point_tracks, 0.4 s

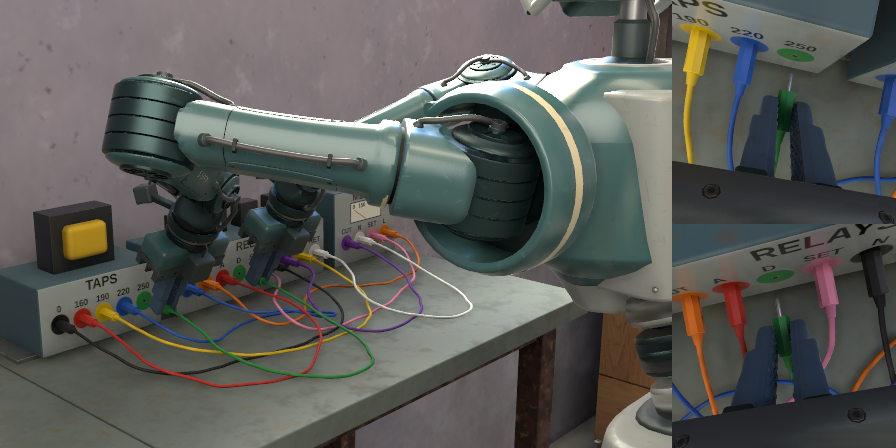R -116 76 1411, -37 76 53, 68 -16 71, 12. L -235 107 1289, -37 76 54, 68 -18 71, 11. Base. Camera 1253, 0 -97 -24
0: (285.4, 212.2, 1.347)
1: (250.0, 276.0, 1.400)
2: (265.6, 271.8, 1.422)
10: (188.1, 235.4, 1.224)
11: (172.3, 298.4, 1.300)
12: (153.8, 303.7, 1.278)
base: (0.000, 0.000, 0.000)

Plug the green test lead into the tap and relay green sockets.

0: (278.8, 209.2, 1.359)
1: (246.9, 271.8, 1.415)
2: (256.8, 269.2, 1.429)
10: (180.8, 232.6, 1.233)
11: (162.2, 296.3, 1.305)
12: (150.4, 299.7, 1.291)
